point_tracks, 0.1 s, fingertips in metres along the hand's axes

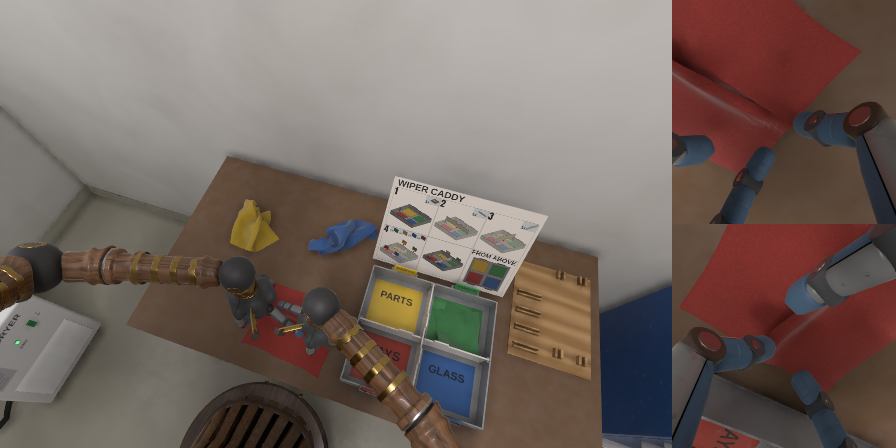R -34 311 1015, 0 48 88, 53 -74 41, 30, tips 0 -25 179, 146 0 157, 0 25 179, -144 0 159. L -225 247 1050, -1 48 88, -53 74 -41, 32, tips 0 25 179, 144 0 159, 0 -26 179, -146 0 157. Base. Camera 1090, 0 -48 -88
0: (322.0, 322.5, 0.909)
1: (318.4, 339.9, 1.004)
2: (327.9, 324.8, 1.025)
3 thumb: (0.000, -0.025, 0.179)
4 index: (0.146, 0.000, 0.157)
5 middle: (0.000, 0.025, 0.179)
6 ring: (-0.144, 0.000, 0.159)
10: (250.7, 294.8, 0.944)
11: (253.3, 314.4, 1.039)
12: (264.1, 299.6, 1.061)
13 thumb: (0.000, 0.025, 0.179)
14 index: (0.144, 0.000, 0.159)
15 middle: (0.000, -0.026, 0.179)
16 ring: (-0.146, 0.000, 0.157)
base: (0.000, 0.000, 0.000)

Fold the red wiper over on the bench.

0: (321.9, 322.7, 0.912)
1: (318.3, 340.1, 1.007)
2: (327.7, 324.9, 1.027)
6 ring: (-0.146, 0.000, 0.158)
10: (251.6, 294.7, 0.946)
11: (254.2, 314.1, 1.041)
12: (264.8, 299.6, 1.062)
14 index: (0.146, 0.000, 0.157)
15 middle: (0.000, -0.025, 0.179)
